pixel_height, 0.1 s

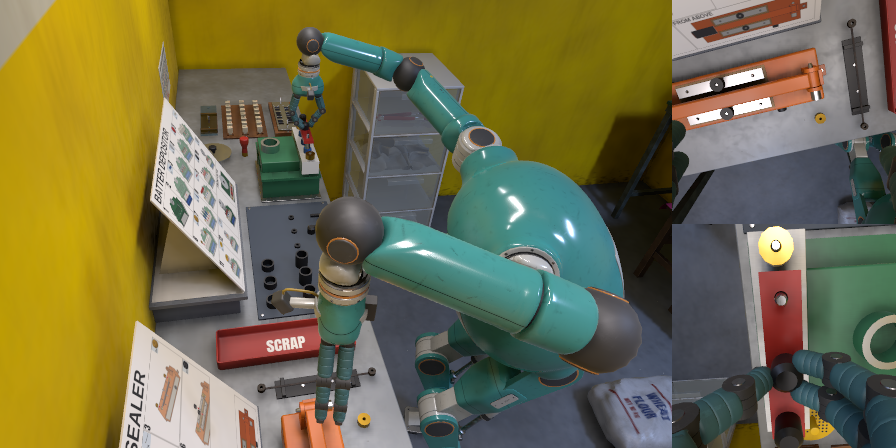R -45 670 1290, -2 100 -1, -98 -2 -20, 10, tips 0 -15 145, 12 14 146, -12 12 146. L 35 561 392, 0 100 0, 8 0 100, 126, tips 0 75 145, 12 -74 147, -12 -74 147. Base. Camera 862, 4 63 78, 100 -7 0

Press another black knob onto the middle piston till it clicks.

R304124181500500499490t500528485i500475488m500479490 L333361301
